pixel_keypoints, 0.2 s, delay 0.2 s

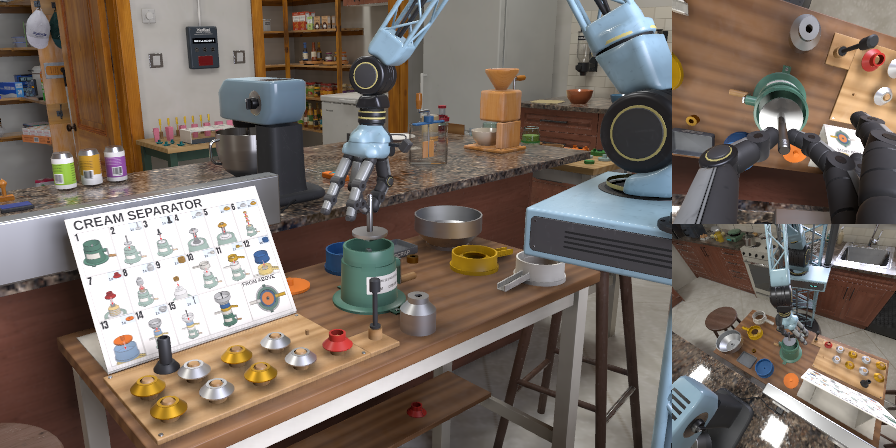R 73 -45 1412, -2 97 24, -67 16 -72, 7, tips 0 -18 175, 30 95 176, 0 12 177, -30 106 171. Base. Camera 573, -3 -96 -28

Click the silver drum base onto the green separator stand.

R534395502534474501528476505t500525487i500500500m500462476r500500500 B500500500
